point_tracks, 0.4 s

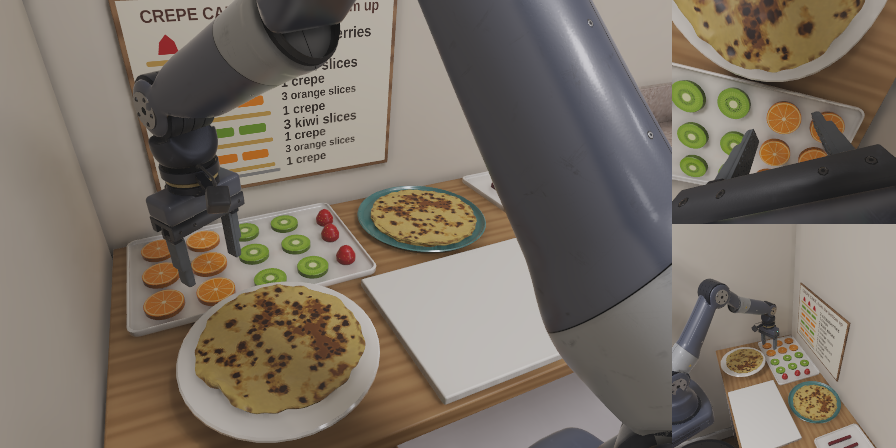R -173 52 605, 2 84 54, -61 44 -66, 70. Base. Camera 437, -1 -85 -53
0: (192.9, 183.6, 0.540)
1: (235.0, 244.9, 0.634)
2: (183.0, 277.3, 0.575)
base: (0.000, 0.000, 0.000)

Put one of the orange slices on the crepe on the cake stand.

0: (196.8, 193.2, 0.561)
1: (235.6, 252.1, 0.655)
2: (185.8, 283.5, 0.595)
